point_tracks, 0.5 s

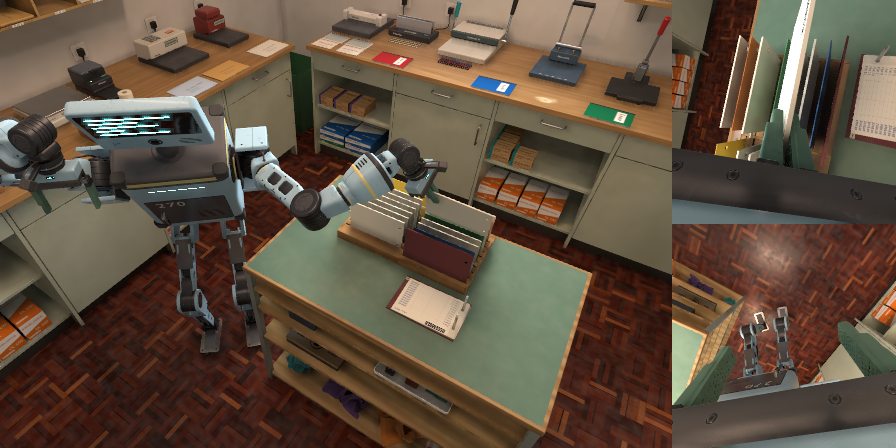R -670 -47 1113, 0 72 69, -99 11 -11, 110. L 309 -80 1351, 57 57 59, -50 81 -30, 4. Base. Camera 1166, 0 -72 -69
0: (50.0, 166.1, 1.031)
1: (98.1, 202.0, 1.121)
2: (44.1, 207.2, 1.106)
10: (417.4, 172.3, 1.280)
11: (433.5, 200.2, 1.348)
12: (436.9, 194.0, 1.355)
base: (0.000, 0.000, 0.000)

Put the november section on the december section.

0: (49.9, 166.2, 1.031)
1: (98.0, 202.1, 1.120)
2: (44.0, 207.3, 1.106)
10: (402.1, 205.4, 1.216)
11: (424.8, 222.0, 1.295)
12: (427.9, 215.8, 1.294)
